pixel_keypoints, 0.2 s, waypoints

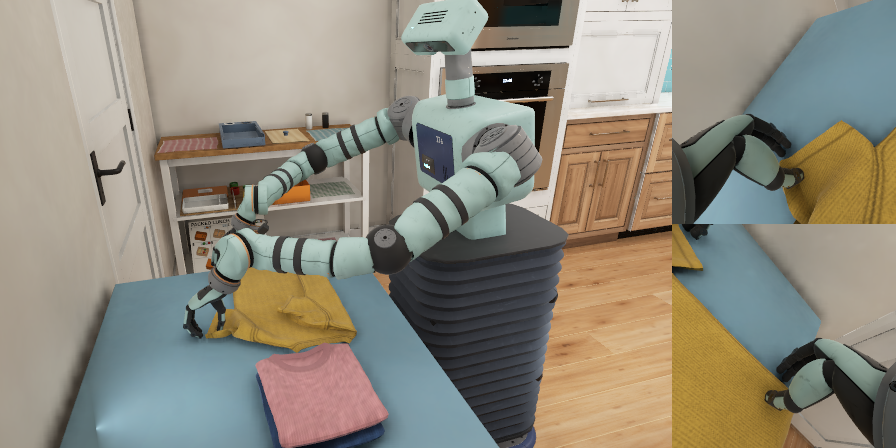R -279 121 1214, 8 91 40, -95 19 -23, 25, tips 13 21 104, 17 61 105, 3 58 105. L -268 223 971, 9 92 39, 98 -14 12, 29, tips 12 -19 104, 18 -62 105, 3 -59 105. Base. Camera 588, -2 -92 -39

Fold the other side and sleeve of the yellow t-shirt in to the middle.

R388506501403565501389570503t500504500i500495500m500495500 L362584501384654500364659501t500496500i500504500m500505500 B500500500
